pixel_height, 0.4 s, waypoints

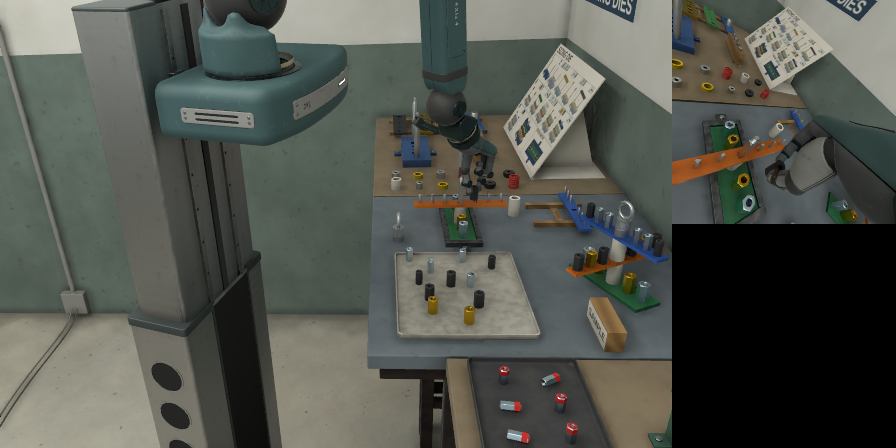R 273 545 1208, -3 100 4, 85 0 53, 5, tips 15 32 124, 16 59 125, 6 45 63. Base. Camera 662, -2 46 89, 100 4 0

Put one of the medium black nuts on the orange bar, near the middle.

R476177118500495500495t501510497i501489496m500500500 B500500500
